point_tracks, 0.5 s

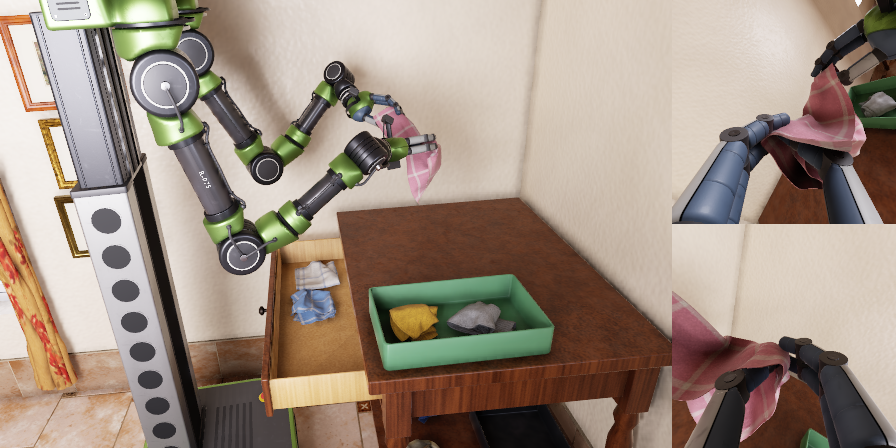R 236 -203 1267, 89 -22 40, 41 -1 -91, 0, tips 0 -4 145, 12 3 147, -12 3 147. L 168 -301 1390, 83 31 -46, -39 91 -10, 0, tips 0 0 142, 12 -2 146, -12 -5 149. Base. Camera 1542, -5 -90 -43
0: (388.5, 149.4, 1.219)
1: (426.8, 142.5, 1.276)
2: (431.4, 141.3, 1.258)
3: (0.000, -0.004, 0.145)
4: (0.012, 0.003, 0.147)
5: (-0.012, 0.003, 0.147)
10: (358.7, 104.7, 1.445)
11: (394.6, 116.8, 1.389)
12: (397.4, 110.3, 1.391)
13: (0.000, 0.000, 0.142)
14: (0.012, -0.002, 0.146)
15: (-0.012, -0.005, 0.149)
base: (0.000, 0.000, 0.000)

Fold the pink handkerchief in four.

0: (404.6, 130.6, 1.176)
1: (443.4, 128.1, 1.235)
2: (448.4, 125.6, 1.217)
3: (0.000, 0.027, 0.124)
4: (0.012, -0.024, 0.130)
5: (-0.012, -0.023, 0.131)
10: (368.5, 115.9, 1.431)
11: (404.8, 131.3, 1.381)
12: (407.8, 124.8, 1.383)
13: (0.000, -0.024, 0.125)
14: (0.012, 0.022, 0.131)
15: (-0.012, 0.024, 0.131)
